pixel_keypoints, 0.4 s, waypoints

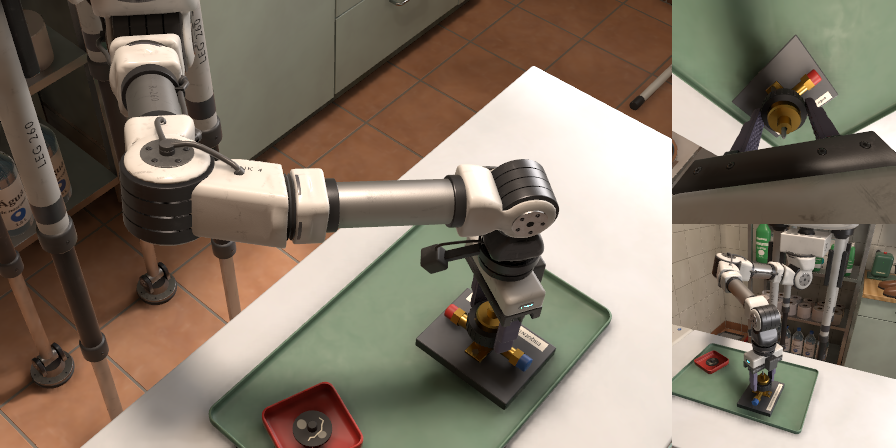R 190 119 1137, -1 65 76, -32 -72 61, 58. Camera 1010, 1 -65 -76

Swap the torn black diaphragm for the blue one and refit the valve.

R668552500669689496638599504
